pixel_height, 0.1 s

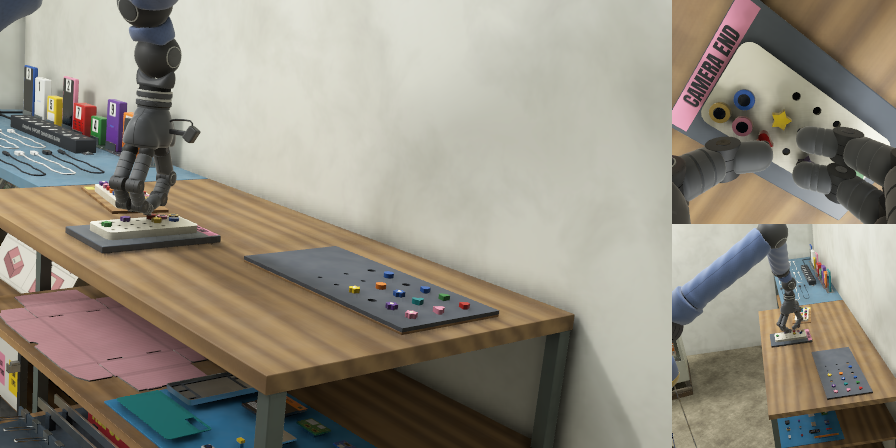R -293 384 1664, -3 100 -5, -34 -6 -94, 16, tips 0 -20 159, 15 19 160, -15 18 160. Base. Camera 429, 2 22 97, 100 -9 0

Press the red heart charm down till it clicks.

R143214038498501500500t500500500i500500500m500500500 B500500500
